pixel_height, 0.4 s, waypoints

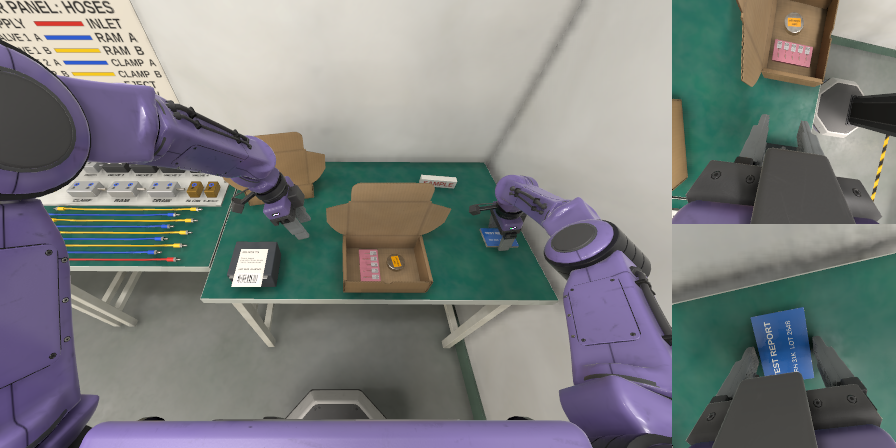R 524 683 487, 26 97 0, -2 0 -100, 79. L -81 503 388, 38 93 -1, -1 0 -100, 42. Base. Head 0 52. Camera 699, 0 79 62, 100 0 0

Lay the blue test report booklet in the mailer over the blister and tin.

R498235016499499499495 L302225196500500500500 B500500500 E500499
